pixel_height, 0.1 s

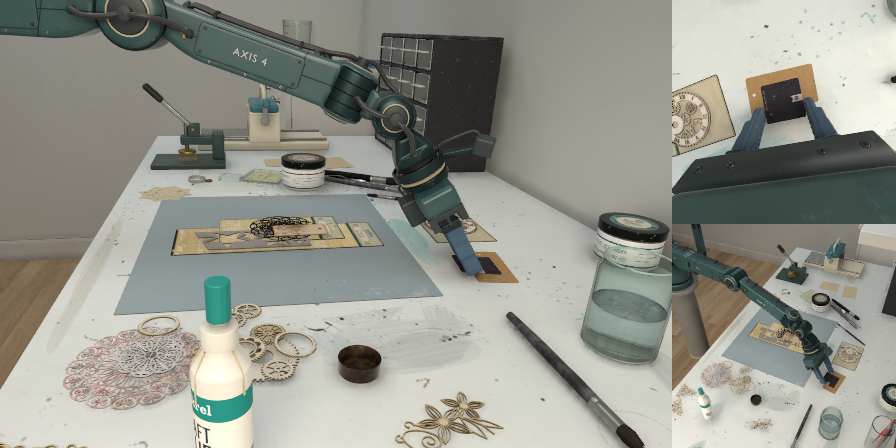R 188 279 638, 53 85 2, 3 0 -100, 55. Camera 296, 1 35 94, 100 -4 0

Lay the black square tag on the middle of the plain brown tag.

R464254017500500500498
